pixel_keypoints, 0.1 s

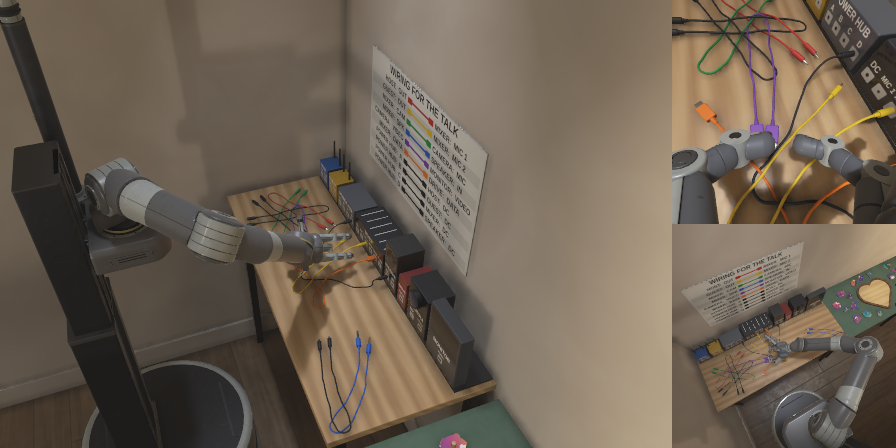R -83 82 1944, 8 5 100, 99 -9 -8, 16, tips 0 -21 158, 30 124 157, 0 19 160, -30 125 157. Base. Camera 1382, -1 -77 -64

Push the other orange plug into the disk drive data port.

R466537502458541500472536504t500500500i500500500m500500500r500500500 B500500500
